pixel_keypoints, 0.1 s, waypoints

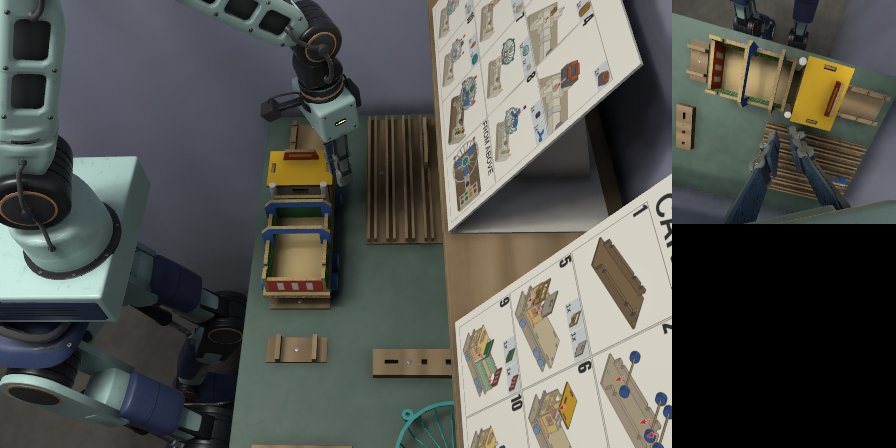R 6 -91 1121, 14 57 81, -46 -68 57, 18. Base. Camera 1024, -7 -57 -82

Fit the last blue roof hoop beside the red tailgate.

R538292577563367571541362568 B500500500
